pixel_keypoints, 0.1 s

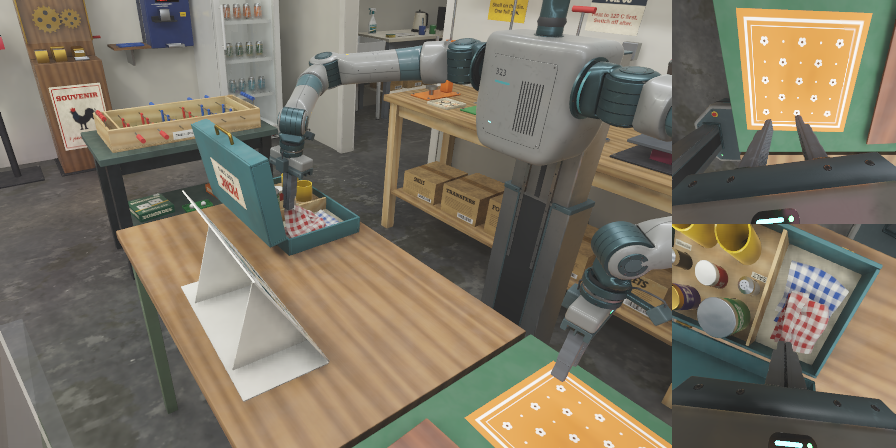R -141 -59 1378, -10 84 54, 75 42 -52, 2. L 419 257 841, -6 84 54, -73 33 -60, 42. Base. Camera 1526, 2 -88 -48

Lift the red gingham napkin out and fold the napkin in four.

R455403493452457491455459494 L751637500 B500500500
